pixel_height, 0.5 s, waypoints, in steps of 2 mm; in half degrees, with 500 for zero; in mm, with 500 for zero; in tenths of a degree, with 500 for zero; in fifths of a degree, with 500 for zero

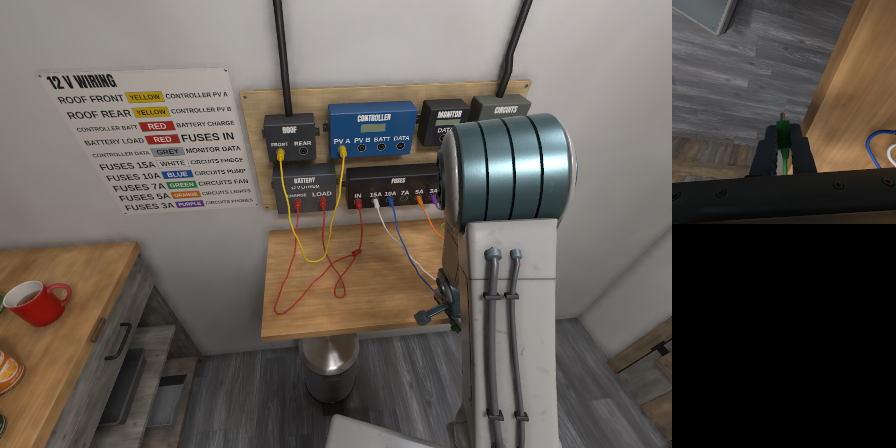R 296 688 377, 27 95 13, -42 0 91, 12. Base. Head 15 43. Camera 1577, 0 68 73, 100 0 0

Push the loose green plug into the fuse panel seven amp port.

R445286477497573535488 B500500500
